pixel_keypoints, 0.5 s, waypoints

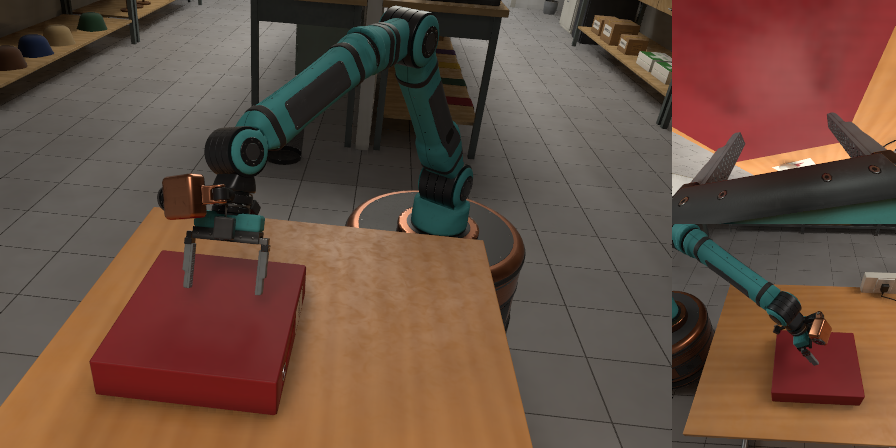R -189 101 994, -10 100 1, 99 10 -4, 110. Camera 709, 6 -86 -50

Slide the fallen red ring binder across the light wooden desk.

R395491505350590504425602504
